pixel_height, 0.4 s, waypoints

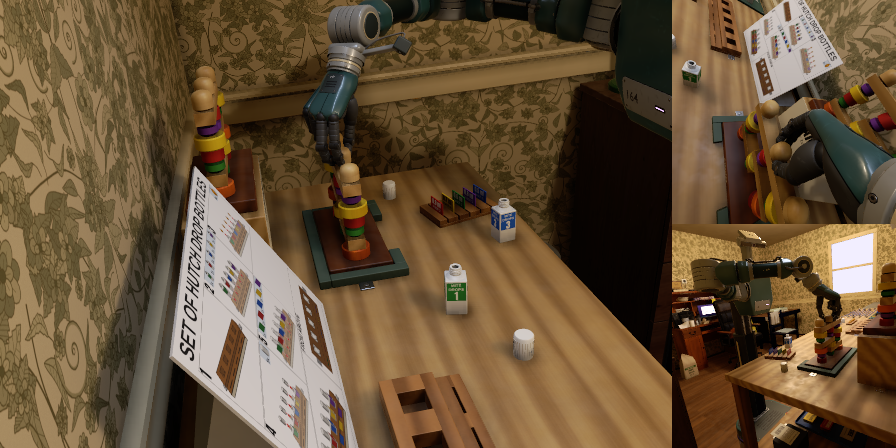R -30 394 1033, 0 100 0, -52 1 -85, 24, tips 14 26 124, 24 65 125, 7 66 126, -10 41 57, -22 41 51. Base. Camera 572, -5 45 89, 100 10 0

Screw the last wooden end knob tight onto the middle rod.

R340154178499592500485t503520494i498491498m499489496r499501499l500501499 B500500500
